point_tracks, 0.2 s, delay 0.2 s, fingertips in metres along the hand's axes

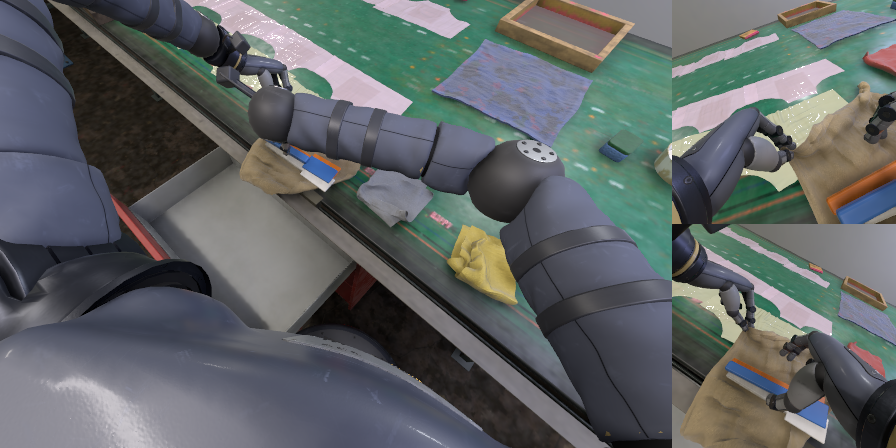R -83 -187 593, -23 26 94, 55 -76 35, 64, tips 15 7 124, 24 86 125, 6 86 126, -10 40 66, -21 39 60. L -126 -296 683, 28 65 70, -64 67 -36, 0, tips 15 -39 125, 25 -48 125, 8 -50 126, -10 -43 56, -22 -42 51. Base. Head 22 62. Camera 1347, 0 -47 -88
0: (303.7, 98.8, 0.480)
1: (285.0, 149.7, 0.578)
2: (308.0, 124.3, 0.607)
3 thumb: (0.015, 0.007, 0.124)
4 index: (0.024, 0.086, 0.125)
5 middle: (0.006, 0.086, 0.126)
6 ring: (-0.010, 0.040, 0.066)
7 little: (-0.021, 0.039, 0.060)
10: (261.7, 52.1, 0.599)
11: (281.5, 106.6, 0.679)
12: (287.2, 102.5, 0.687)
13 thumb: (0.015, -0.039, 0.125)
14 index: (0.025, -0.048, 0.125)
15 middle: (0.008, -0.050, 0.126)
16 ring: (-0.010, -0.043, 0.056)
17 little: (-0.022, -0.042, 0.051)
base: (0.000, 0.000, 0.000)
head: (0.386, 1.083)

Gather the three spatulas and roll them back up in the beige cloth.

0: (304.1, 113.4, 0.490)
1: (281.5, 157.4, 0.588)
2: (305.3, 132.8, 0.616)
7 little: (-0.022, 0.039, 0.059)
10: (261.6, 52.0, 0.599)
11: (281.5, 106.5, 0.680)
12: (287.2, 102.4, 0.687)
13 thumb: (0.017, -0.061, 0.116)
14 index: (0.020, -0.038, 0.120)
15 middle: (0.005, -0.038, 0.120)
16 ring: (-0.010, -0.044, 0.055)
17 little: (-0.021, -0.041, 0.052)
